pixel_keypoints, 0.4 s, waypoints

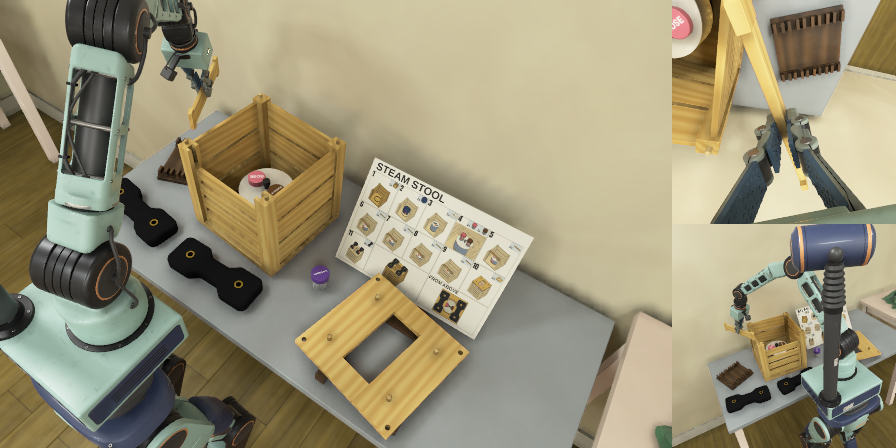R -338 -346 1256, -2 32 95, -99 -12 2, 8. Base. Camera 1116, 6 -63 -78

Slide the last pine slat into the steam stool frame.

R367257430375304437367306432
